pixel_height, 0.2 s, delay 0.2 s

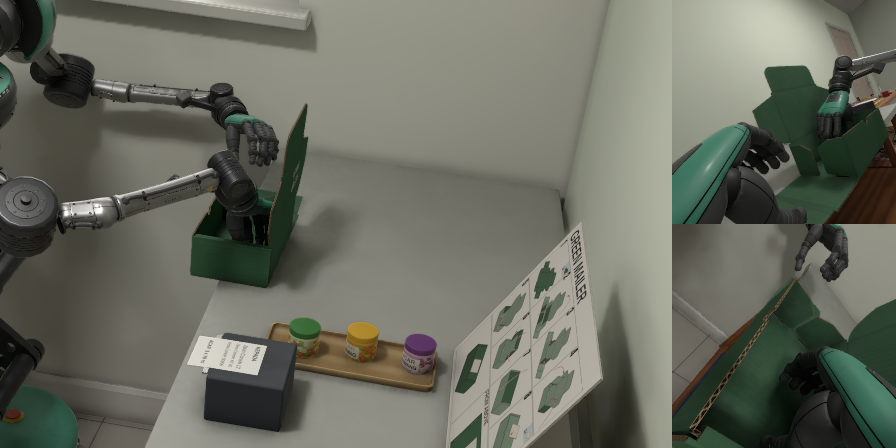R -52 951 1736, 18 98 -3, 16 0 99, 62, tips 15 9 124, 21 85 125, 4 85 125, -13 86 122, -27 87 109. L -78 908 2013, 16 65 -75, -48 71 51, 52, tips 15 -14 124, 21 -80 125, 4 -80 125, -13 -81 121, -27 -83 109. Base. Camera 975, 5 45 89, 99 -11 0

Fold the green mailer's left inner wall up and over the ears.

R246261006500500500508t500496500i499504500m500503500r500504500l500504499 L243163054518500475500t500500500i500501500m500500500r500500500l499500500 B500500500
